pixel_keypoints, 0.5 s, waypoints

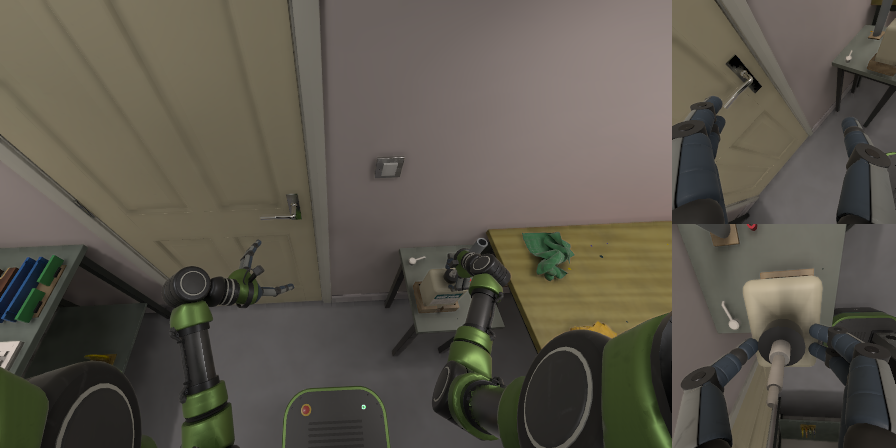R 405 183 982, -2 51 86, 9 86 -51, 55, tips 0 -37 145, 12 36 146, -12 35 146. L -176 117 768, 38 -30 87, 64 77 -2, 126, tips 0 75 145, 12 -74 147, -12 -74 147. Base. Camera 1138, 0 -57 -82

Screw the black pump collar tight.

R631552505601570484626581516t500500500i500501500m500501500 L406595501 B500500500
